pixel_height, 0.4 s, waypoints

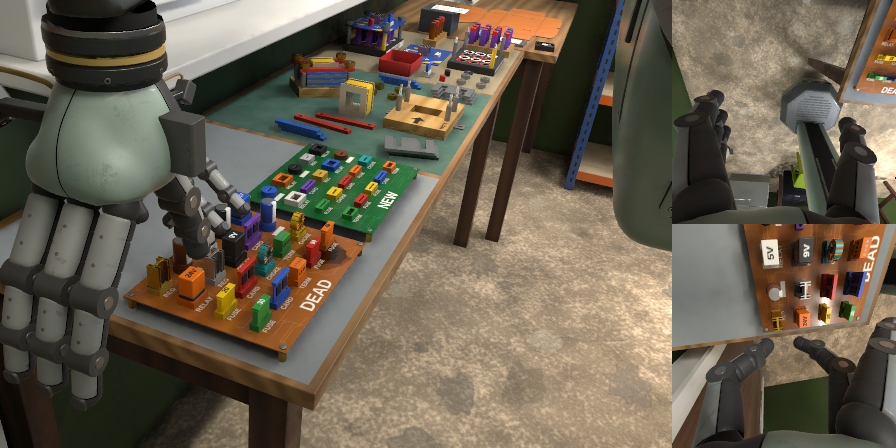R -177 362 616, 13 99 -6, 92 -14 -37, 22, tips 0 -21 145, 23 101 131, 0 19 146, -23 101 131. L -111 255 326, 0 100 0, 36 0 93, 126, tips 0 76 145, 23 -74 147, 0 -74 147, -23 -74 147. Base. Camera 471, 4 51 86, 100 -8 0

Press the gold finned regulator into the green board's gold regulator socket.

R159260041500500500501t500500500i500503497m500500500r500503497 L133293216500500500500 B500500500
